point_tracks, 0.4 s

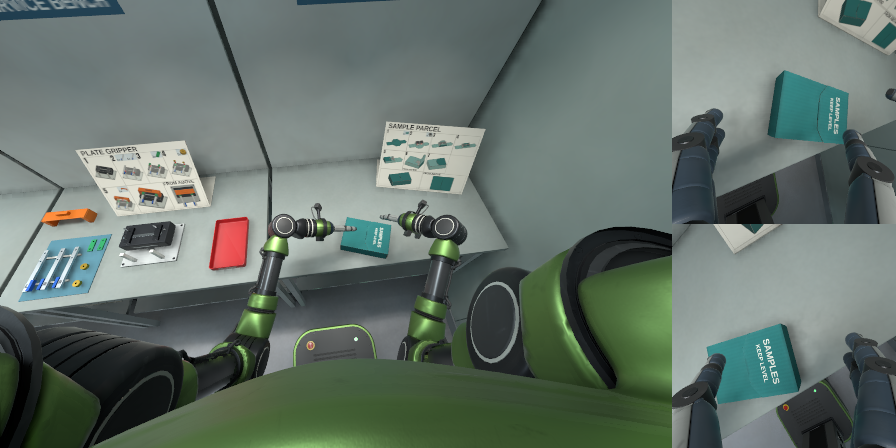R 244 6 842, -3 8 100, 90 43 -1, 126, tips 0 -75 145, 12 74 147, -12 74 147. L -6 22 847, 41 7 91, 91 -6 -41, 126, tips 0 75 146, 12 -74 147, -12 -74 147. Base. Camera 892, 0 -50 -87
0: (411.5, 222.0, 0.723)
1: (382.2, 216.2, 0.843)
2: (417.4, 232.9, 0.842)
3: (0.000, -0.075, 0.145)
4: (0.012, 0.074, 0.147)
5: (-0.012, 0.074, 0.147)
10: (318.2, 227.4, 0.737)
11: (351.6, 227.9, 0.817)
12: (316.5, 229.8, 0.876)
13: (0.000, 0.075, 0.146)
14: (0.012, -0.074, 0.147)
15: (-0.012, -0.074, 0.147)
base: (0.000, 0.000, 0.000)

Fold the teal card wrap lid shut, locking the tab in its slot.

done
